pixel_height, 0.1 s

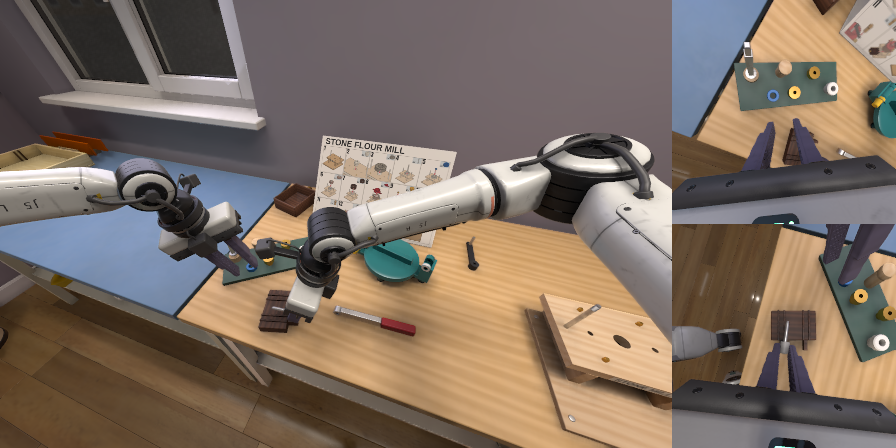R -86 464 231, -30 95 5, 20 1 98, 15. L -214 422 321, 22 96 18, 90 -27 34, 34. Base. Camera 520, 0 67 74, 100 0 0

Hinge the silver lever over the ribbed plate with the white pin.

R299305065498516503485 L243264098 B500500500
